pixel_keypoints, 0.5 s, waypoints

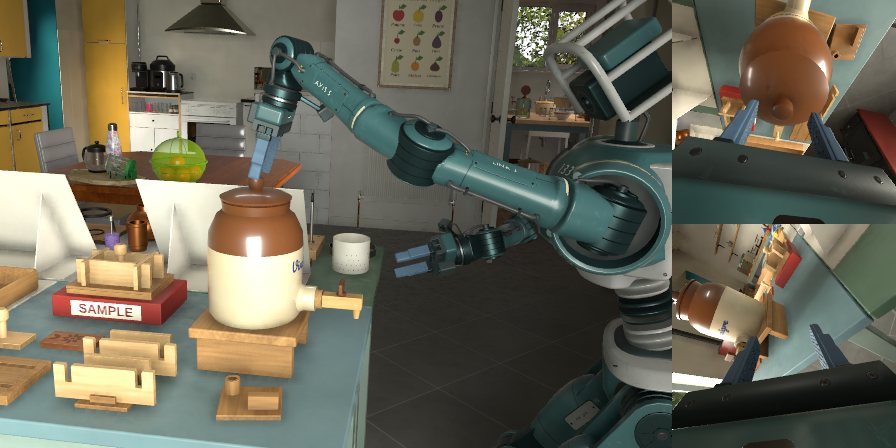R 145 91 1410, -97 23 -7, 6 51 86, 65. L -137 -100 1153, -29 92 27, -14 24 -96, 65. Camera 569, 4 -97 -25

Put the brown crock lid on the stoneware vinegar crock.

R614541500 L427301402401411404414401406
